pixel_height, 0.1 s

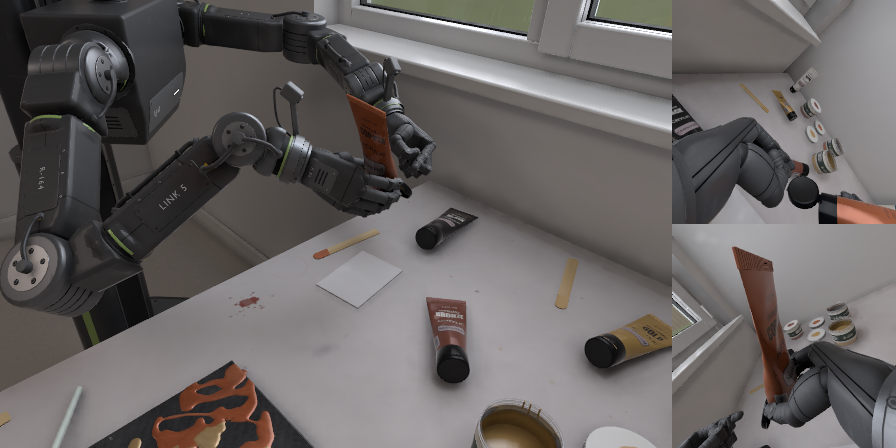R 70 318 615, 75 33 57, 56 16 -82, 34, tips 12 16 104, 18 61 105, 3 63 105, -11 61 102, -23 59 91. L 124 339 688, -14 19 -97, -89 -46 3, 0, tips 18 -37 68, 15 -38 104, 5 -36 63, -9 -34 55, -19 -33 50. Camera 536, 0 54 84, 100 -1 0

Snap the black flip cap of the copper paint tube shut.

R382172220504503500486t500527492i499486497m500491498r500495499l500500500 L414170193498500500500t500500500i500499501m500500500r500500500l500500500
